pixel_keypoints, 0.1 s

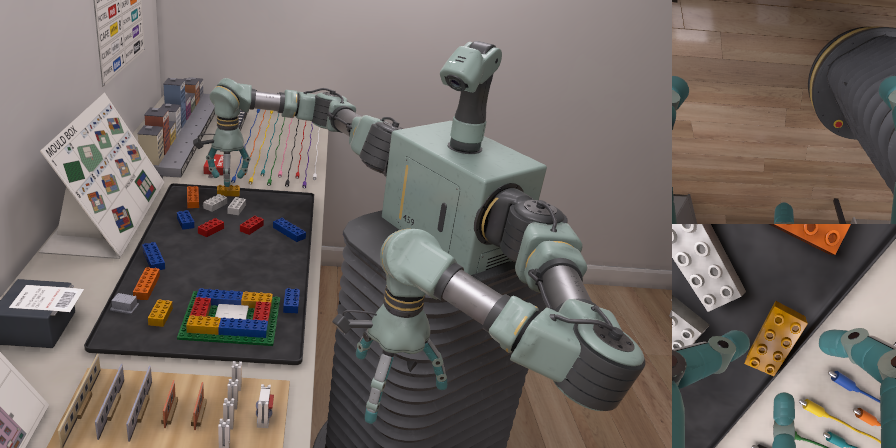R -310 -137 1843, -8 88 48, -9 -48 87, 59, tips 0 -37 147, 33 19 147, -33 19 147. L 89 253 1032, -7 87 48, -55 -44 71, 142, tips 0 82 147, 71 -41 147, -71 -41 147. Base. Camera 843, 8 -87 -48

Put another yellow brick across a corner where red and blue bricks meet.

R392370500391438498393419502t500500500i500500500m499500500 L563644500 B500500500
